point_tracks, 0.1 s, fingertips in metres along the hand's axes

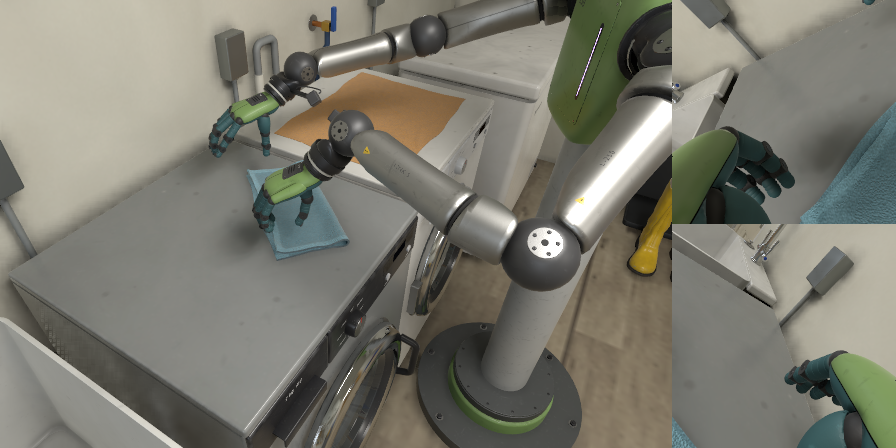R -210 -162 1037, -30 82 49, -78 8 -62, 96, tips 15 -15 122, 21 106 124, 4 106 125, -13 107 122, -28 102 103. L -95 -10 867, -8 76 64, 100 5 7, 37, tips 15 -21 124, 21 -73 126, 4 -73 126, -13 -73 121, -28 -75 109. Camera 634, 1 -76 -65
0: (252.7, 99.7, 0.978)
1: (263.8, 150.9, 1.073)
2: (216.7, 150.2, 1.001)
3 thumb: (0.015, -0.015, 0.122)
4 index: (0.021, 0.106, 0.124)
5 middle: (0.004, 0.106, 0.125)
6 ring: (-0.013, 0.107, 0.122)
7 little: (-0.028, 0.102, 0.103)
10: (284.6, 163.5, 0.790)
11: (299.3, 218.5, 0.869)
12: (268.8, 217.1, 0.866)
13 thumb: (0.015, -0.021, 0.124)
14 index: (0.021, -0.073, 0.126)
15 middle: (0.004, -0.073, 0.126)
16 ring: (-0.013, -0.073, 0.121)
17 little: (-0.028, -0.075, 0.109)

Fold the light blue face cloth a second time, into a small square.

0: (262.4, 83.7, 0.976)
1: (272.7, 136.4, 1.071)
2: (226.1, 134.6, 0.999)
3 thumb: (0.015, -0.012, 0.123)
6 ring: (-0.012, 0.107, 0.121)
10: (289.3, 161.3, 0.787)
11: (303.5, 217.7, 0.864)
12: (273.5, 213.7, 0.866)
15 middle: (0.004, -0.073, 0.125)
17 little: (-0.027, -0.075, 0.109)
